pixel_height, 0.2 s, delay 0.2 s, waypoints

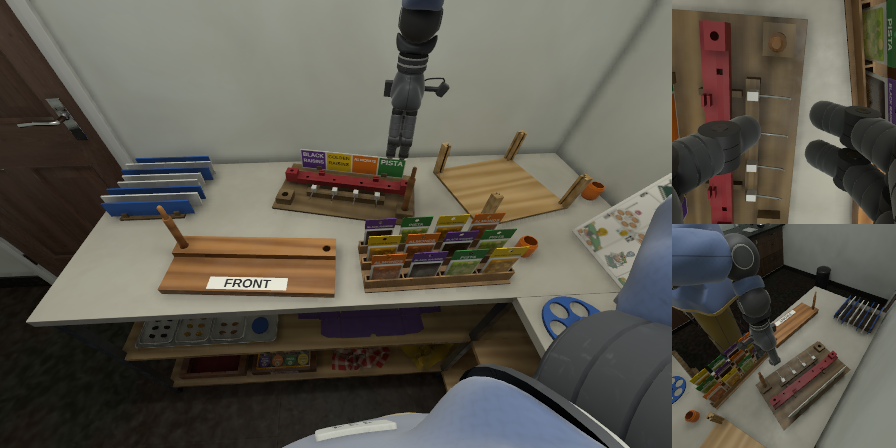R 154 382 622, 0 100 -1, -18 -1 -98, 33, tips 0 -28 177, 15 27 178, -15 27 178. Base. Camera 636, 0 74 68, 100 0 0

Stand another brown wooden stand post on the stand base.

R415154224497500500500t500500500i500500500m500500500
